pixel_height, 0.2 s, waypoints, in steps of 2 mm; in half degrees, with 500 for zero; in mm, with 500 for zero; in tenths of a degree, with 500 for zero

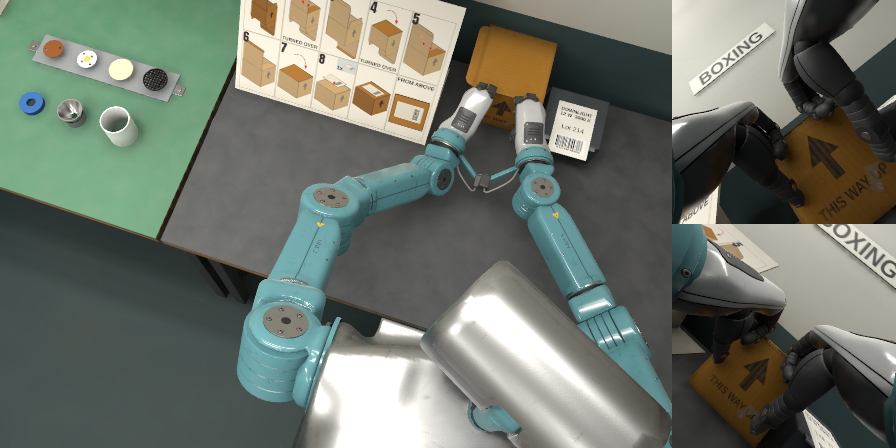R 350 1179 637, 7 71 70, 6 -70 71, 34, tips 15 -17 121, 19 30 88, 7 33 86. L 295 1171 674, 44 48 76, -24 88 -42, 18, tips 2 8 122, 21 -27 85, 10 -24 70. Base. Camera 2102, 0 95 32, 100 0 0

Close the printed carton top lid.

R519108459499501500501t501500500i500500500m499501506 L488085461499501501485t496483502i500500501m500501500 B500500500
